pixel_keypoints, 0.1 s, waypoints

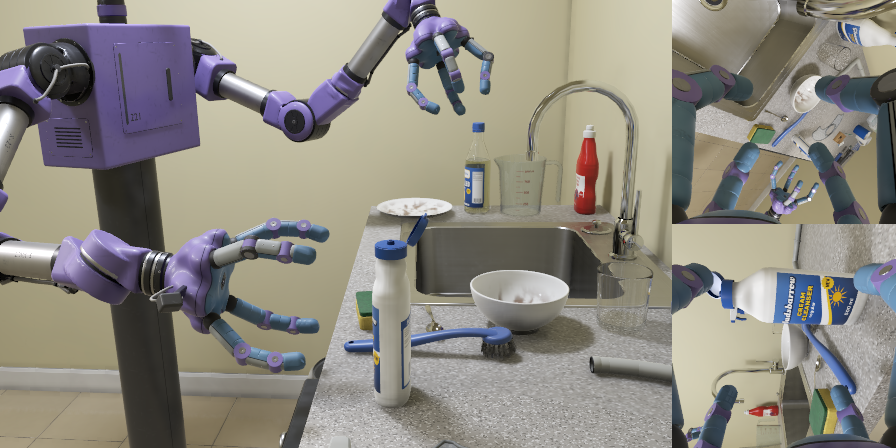R -40 90 855, 99 12 -8, -1 57 82, 166, tips 0 -93 179, 92 0 179, 0 92 179, -92 0 179. L 248 -258 1332, 30 90 -31, 93 -35 -11, 84, tips 0 52 179, 52 0 179, 0 -52 179, -52 0 179. Camera 444, -4 -96 -26

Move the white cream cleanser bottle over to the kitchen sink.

R384606508462578494479659499t500500500i500500500m500500500r500500500 L605228469647301479592320480t500499499i500500501m500500501r500500501
